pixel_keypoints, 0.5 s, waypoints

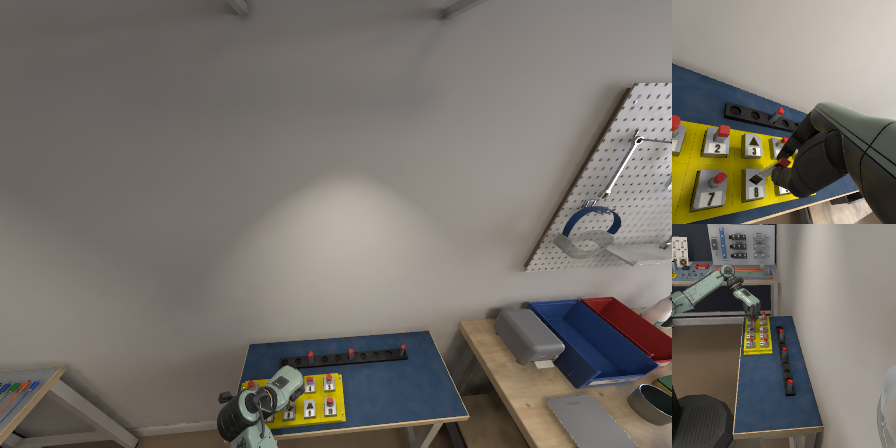R -148 547 709, 10 85 52, 47 -50 73, 1, tips 19 42 148, 22 70 150, 8 54 76, -14 51 68. Base. Head -5 31. Camera 921, 0 -85 -52

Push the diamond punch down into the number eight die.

R442733501450764503452758493t501508498i501492498m500499500r500500500 B500500500
